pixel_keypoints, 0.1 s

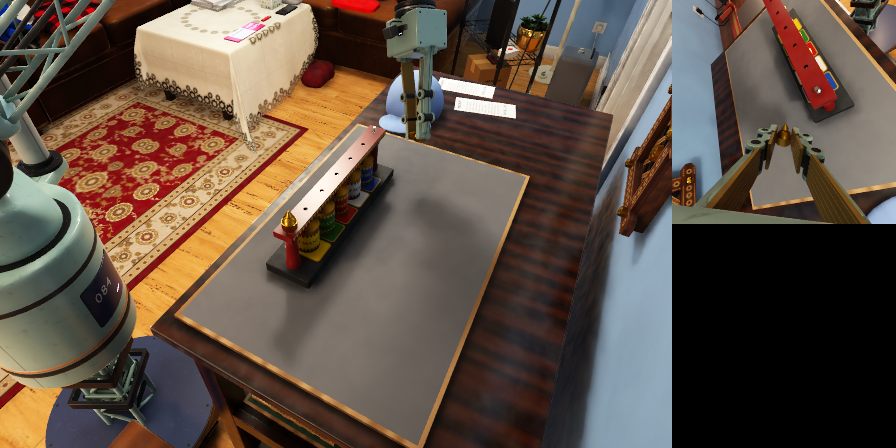R 187 -218 1008, 6 98 19, -44 -15 89, 27. Camera 707, 0 -70 -71

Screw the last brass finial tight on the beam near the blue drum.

R575271505584350498572353490
